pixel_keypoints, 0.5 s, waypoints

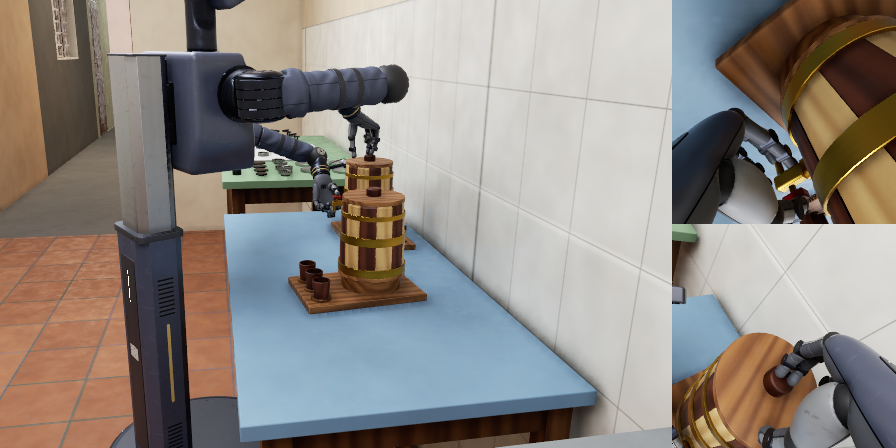R 81 -223 1854, 2 95 31, 76 -21 61, 50, tips 15 14 125, 24 79 125, 6 78 125, -10 40 66, -22 39 59. L 2 -69 1903, 29 30 -91, 2 -95 -31, 35, tips 16 -18 124, 21 -60 126, 3 -77 125, -12 -52 120, -28 -62 109. Base. Camera 559, 2 -96 -27

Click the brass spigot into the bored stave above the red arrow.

R526342505516402500534398504t500500500i500502502m501505503r500500500l500500499 L495452502505458504505476501t501478495i498514496m500509498r500500500l500500500 B500500500
